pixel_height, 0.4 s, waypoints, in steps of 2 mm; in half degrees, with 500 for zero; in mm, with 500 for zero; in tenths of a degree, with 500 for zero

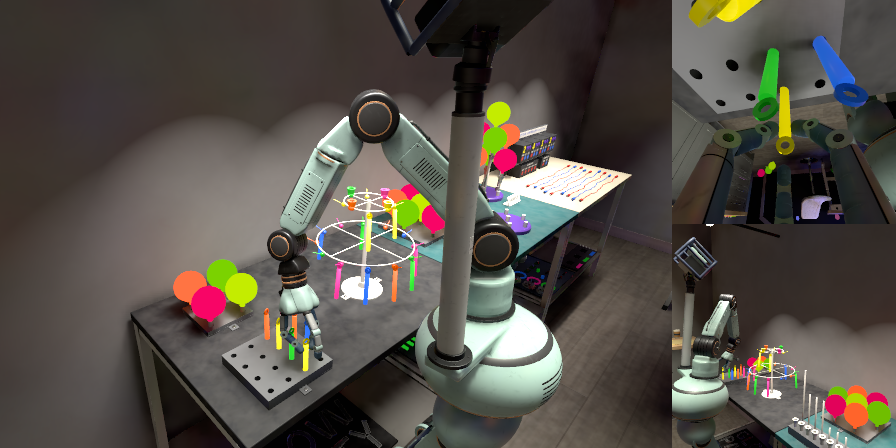R -42 695 807, 21 92 -33, 98 -20 5, 42, tips 0 -14 147, 15 8 148, -49 28 147. Base. Camera 1579, 2 42 91, 100 -4 0

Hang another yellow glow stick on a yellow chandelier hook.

R305344444500500500484t500503499i494496497m500500500 B500500500
